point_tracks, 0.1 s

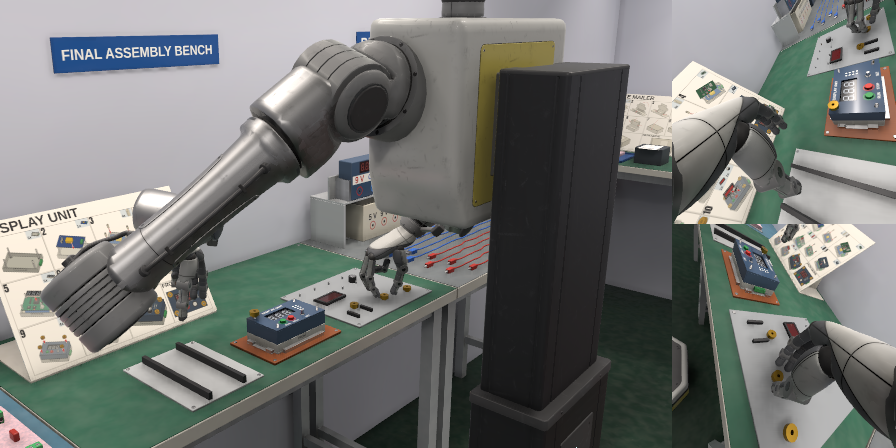R 112 149 1571, 1 96 29, -100 2 -6, 25, tips 15 30 134, 26 71 136, 6 71 135, -11 44 71. L -273 149 1299, 0 96 28, -3 28 -96, 84, tips 11 -1 133, 26 -101 135, 7 -101 135, -11 -43 71. Base. Camera 1418, 0 -96 -28
0: (384.6, 238.3, 1.536)
1: (393.5, 287.8, 1.572)
2: (374.2, 288.4, 1.569)
3: (0.015, 0.030, 0.134)
4: (0.026, 0.071, 0.136)
5: (0.006, 0.071, 0.135)
6: (-0.011, 0.044, 0.071)
10: (187.3, 241.1, 1.265)
11: (184.5, 312.6, 1.250)
12: (197.1, 291.1, 1.349)
13: (0.011, -0.001, 0.133)
14: (0.026, -0.101, 0.135)
15: (0.007, -0.101, 0.135)
16: (-0.011, -0.043, 0.071)
base: (0.000, 0.000, 0.000)

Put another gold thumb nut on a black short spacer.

0: (384.8, 242.0, 1.538)
1: (392.3, 291.5, 1.574)
2: (375.6, 291.9, 1.572)
3: (0.016, 0.034, 0.134)
4: (0.026, 0.066, 0.136)
5: (0.007, 0.068, 0.135)
10: (187.4, 241.1, 1.265)
11: (184.6, 312.5, 1.249)
12: (197.2, 291.0, 1.349)
16: (-0.011, -0.043, 0.072)
